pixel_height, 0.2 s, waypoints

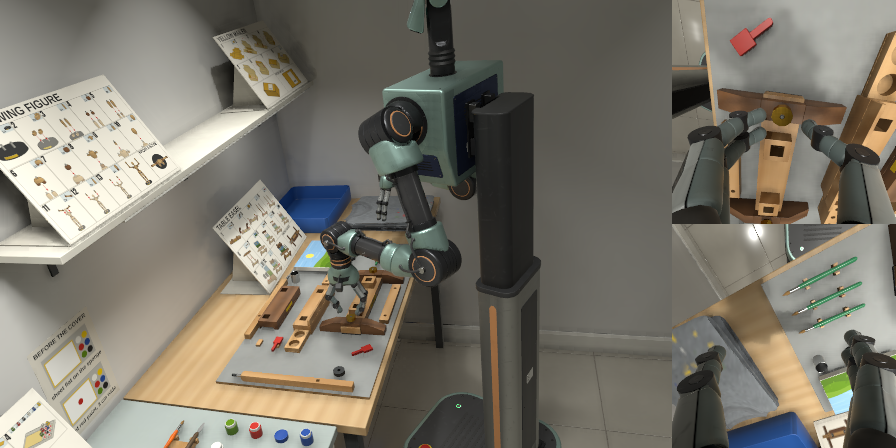R 86 830 1837, 0 100 0, -64 0 -77, 126, tips 0 -75 146, 12 74 147, -12 74 147. L -98 904 1344, 0 100 0, -98 0 22, 39, tips 0 28 146, 12 -27 146, -12 -27 146. Base. Camera 992, -6 42 90, 99 15 0

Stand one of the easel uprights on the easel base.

R392207162 L347300113500500500501t500500500i500500500m500500501 B500500500
